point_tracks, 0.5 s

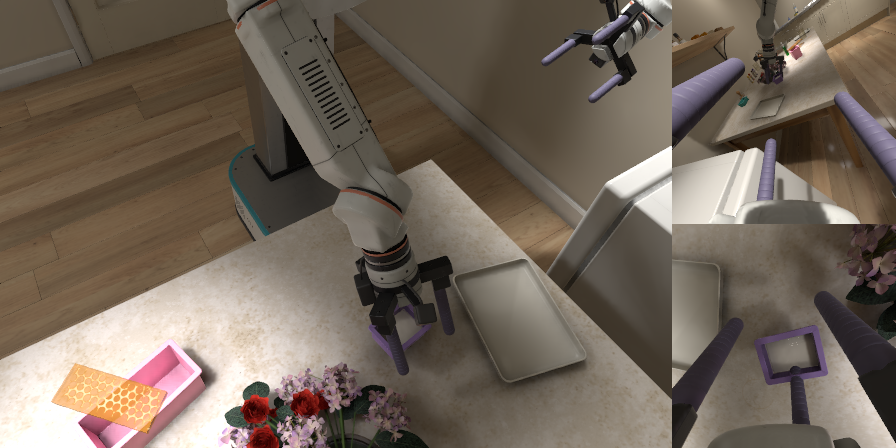R 116 173 753, 29 82 49, -38 57 -73, 94. L 455 -294 935, -76 56 -35, -60 -38 70, 116. Camera 769, 1 -60 -80
0: (394.0, 276.8, 0.694)
1: (421.9, 311.5, 0.795)
2: (401.5, 367.7, 0.711)
10: (614.0, 38.2, 0.977)
11: (545.4, 60.1, 0.983)
12: (614.1, 71.9, 0.888)

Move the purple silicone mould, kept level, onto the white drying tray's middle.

0: (462.3, 255.8, 0.689)
1: (481.6, 293.5, 0.790)
2: (468.1, 347.7, 0.707)
10: (614.2, 38.3, 0.977)
11: (545.5, 60.3, 0.983)
12: (614.3, 71.9, 0.888)
